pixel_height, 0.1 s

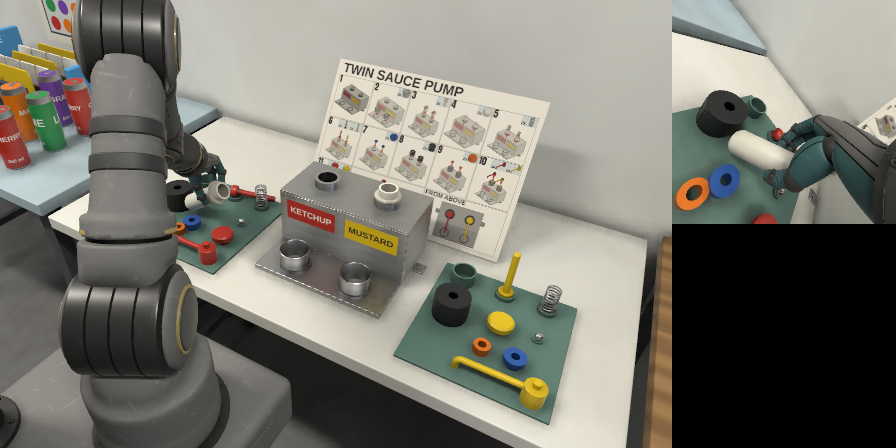R -231 550 821, 4 100 8, 33 -8 94, 28, tips 13 18 104, 20 59 105, 5 58 106. Base. Camera 616, 1 60 80, 100 -2 0

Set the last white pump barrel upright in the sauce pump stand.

R209189072494494478486t501517496i499493498m500491497 B500500500
